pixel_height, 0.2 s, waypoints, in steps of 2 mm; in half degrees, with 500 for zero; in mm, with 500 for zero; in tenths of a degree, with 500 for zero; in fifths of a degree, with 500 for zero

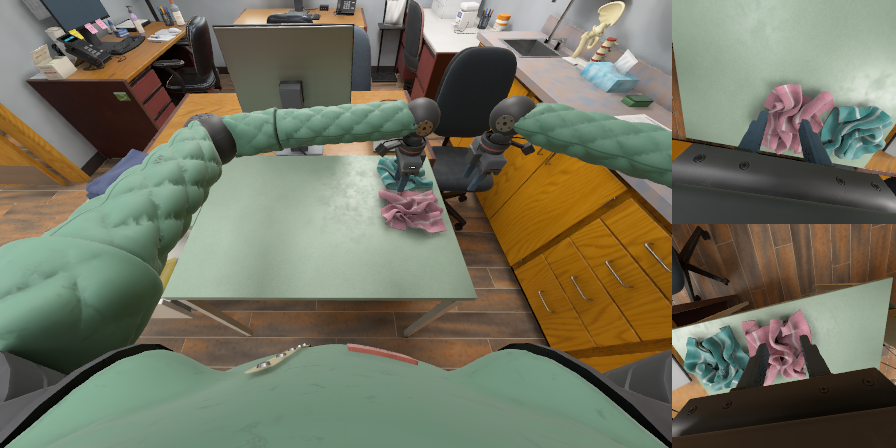R 415 498 514, 0 100 1, 0 1 -100, 44. L 197 503 515, -1 100 0, 1 0 100, 44. Base. Head 0 54. Camera 1510, 0 82 58, 100 1 0

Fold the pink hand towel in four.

R468180506500500500500 L399182504501497499500 B500500500
